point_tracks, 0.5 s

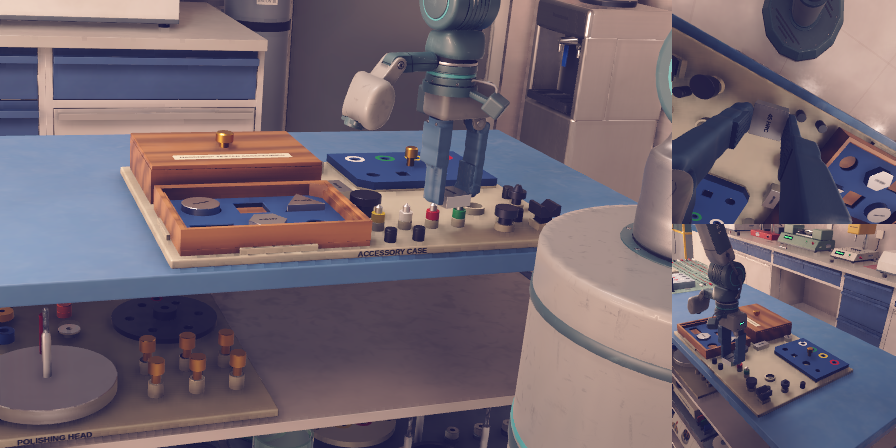R 133 -41 1317, -8 94 32, -84 11 -52, 39. Base. Camera 455, 8 -94 -33
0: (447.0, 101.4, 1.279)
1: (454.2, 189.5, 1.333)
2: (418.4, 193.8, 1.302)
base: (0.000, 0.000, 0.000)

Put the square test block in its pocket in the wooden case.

0: (354.3, 85.3, 1.278)
1: (362.6, 174.9, 1.328)
2: (329.8, 177.0, 1.306)
